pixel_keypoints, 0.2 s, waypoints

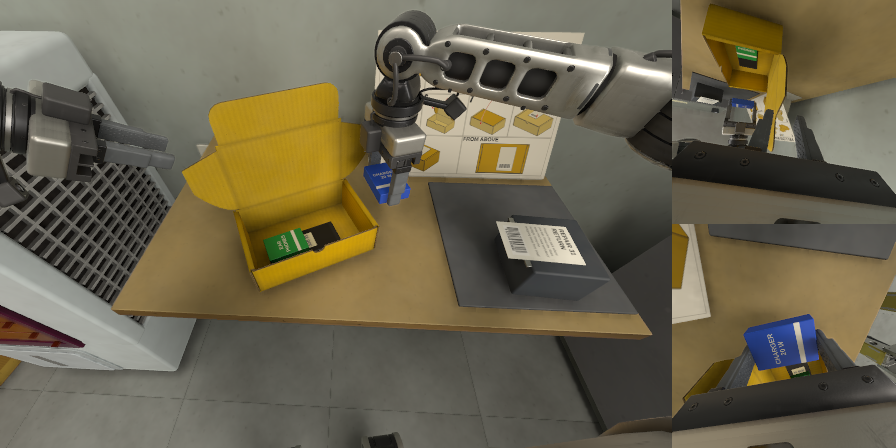R 84 -75 484, 0 65 76, 28 73 -62, 79. L -243 -100 378, 64 3 77, -51 -73 45, 30. Base. Head -6 50. Camera 443, 0 -64 -77

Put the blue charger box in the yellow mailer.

R524353480509422480530474488 L195349500320373500328407500 B500500500 E500500
